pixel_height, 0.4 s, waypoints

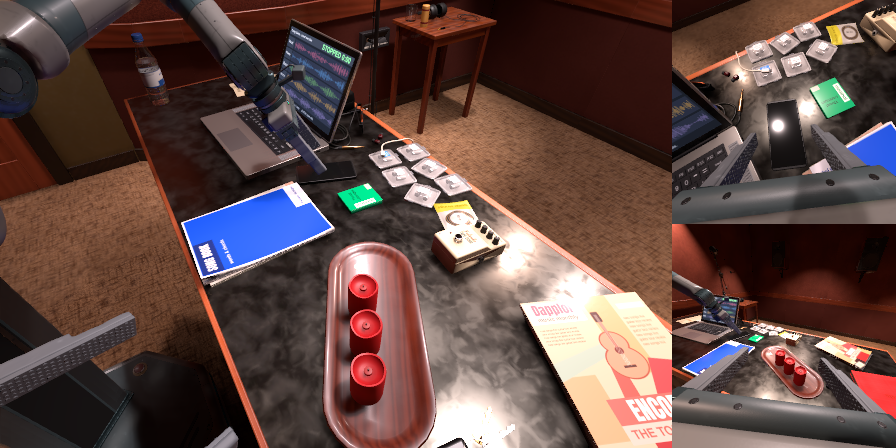R -142 289 116, 60 30 74, 76 8 -65, 128. L -58 502 754, 50 87 8, 16 -1 -99, 98. Camera 560, -1 70 71, 100 2 0

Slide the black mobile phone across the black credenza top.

R164383271500500500500 L324169013501501500500
